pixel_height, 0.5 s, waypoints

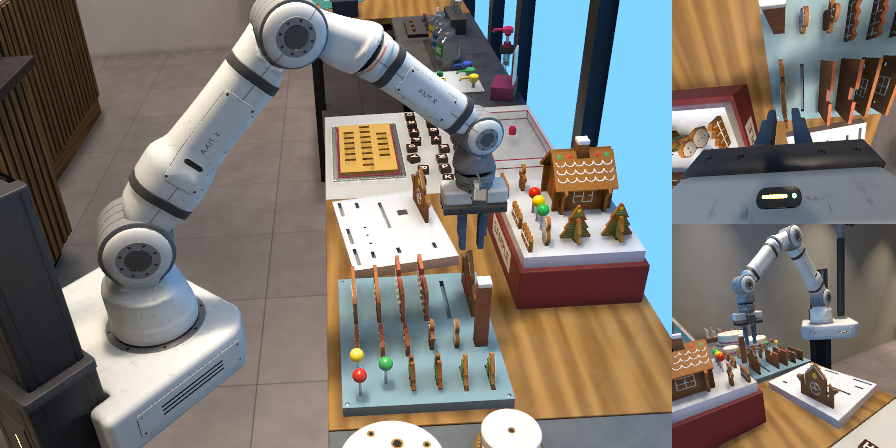R 204 742 1082, 0 100 0, -100 0 -2, 21. Base. Camera 874, -3 54 84, 100 6 0

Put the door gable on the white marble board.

R469257095500500500500 B500500500
